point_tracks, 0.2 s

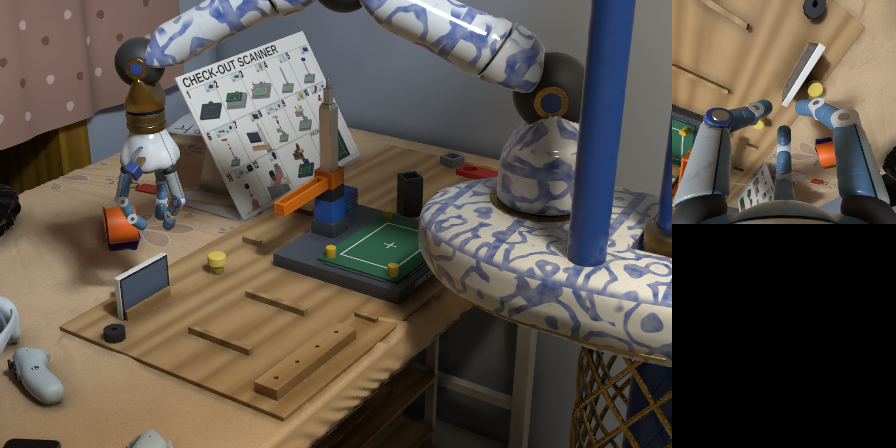R -283 -10 1628, 2 91 42, -81 -22 54, 31, tips 0 -24 147, 20 12 147, -20 12 147. Base. Camera 829, -1 -91 -42
0: (148.1, 145.2, 1.579)
1: (167.4, 220.4, 1.615)
2: (143.9, 213.2, 1.642)
3: (0.000, -0.024, 0.147)
4: (0.020, 0.012, 0.147)
5: (-0.020, 0.012, 0.147)
base: (0.000, 0.000, 0.000)

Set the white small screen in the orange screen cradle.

0: (132.2, 165.1, 1.575)
1: (151.2, 240.3, 1.611)
2: (127.4, 232.3, 1.639)
4: (0.021, 0.012, 0.147)
5: (-0.021, 0.012, 0.147)
